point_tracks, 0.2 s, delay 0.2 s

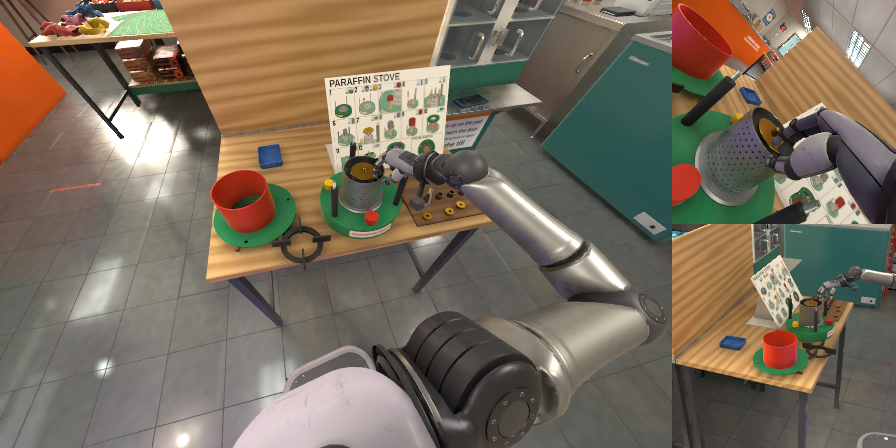R 114 -118 562, -27 27 92, -60 -80 6, 12, tips 12 27 105, 19 51 105, 5 52 106, -8 34 55. Base. Head -22 55. Camera 561, 0 -57 -82
0: (407.2, 148.4, 0.451)
1: (384.2, 181.1, 0.561)
2: (376.4, 171.2, 0.563)
3: (0.012, 0.027, 0.105)
4: (0.019, 0.051, 0.105)
5: (0.005, 0.052, 0.106)
6: (-0.008, 0.034, 0.055)
base: (0.000, 0.000, 0.000)
head: (-0.386, 0.961)

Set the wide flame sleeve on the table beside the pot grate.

0: (404.4, 157.7, 0.469)
1: (382.6, 187.6, 0.580)
2: (375.0, 177.9, 0.581)
3: (0.012, 0.027, 0.104)
4: (0.019, 0.052, 0.105)
head: (-0.384, 0.961)
